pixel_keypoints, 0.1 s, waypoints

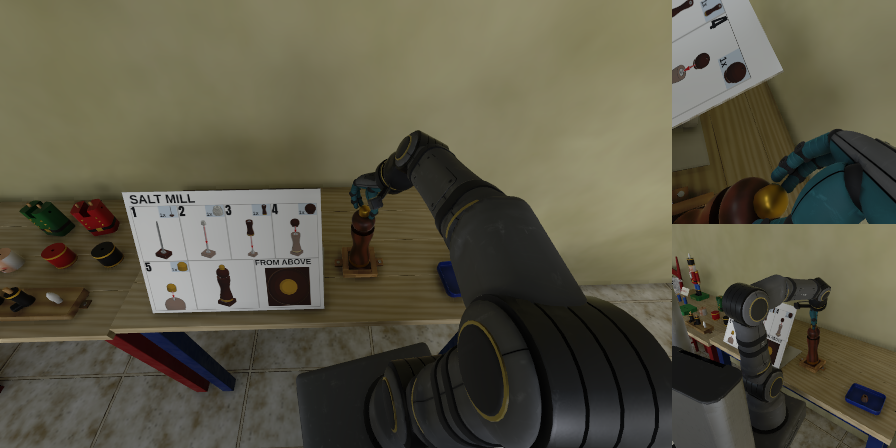R 65 -34 610, 2 68 73, -55 -60 58, 33, tips 12 16 105, 20 62 105, 6 62 105. Base. Camera 1446, 0 -67 -74

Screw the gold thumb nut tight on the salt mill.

R533408497541474528515476472t500500500i501501501m500500500 B500500500
